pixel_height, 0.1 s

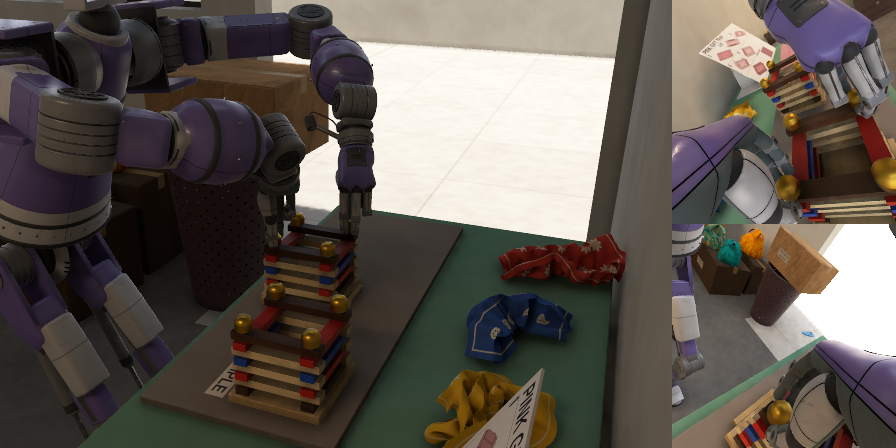R -104 493 1099, 0 100 0, -4 0 100, 27, tips 15 26 124, 24 68 126, 6 68 126, -10 41 66. L 26 495 1159, 1 100 1, -5 -1 100, 28, tips 15 -25 125, 24 -68 125, 7 -68 125, -10 -40 66. Base. Camera 634, 0 39 92, 100 -1 0

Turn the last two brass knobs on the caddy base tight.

R273235140500469500501t500501500i500500500m500500500r500500500 L347223139500469501501t500500500i500500500m500500500r500500500 B500500500
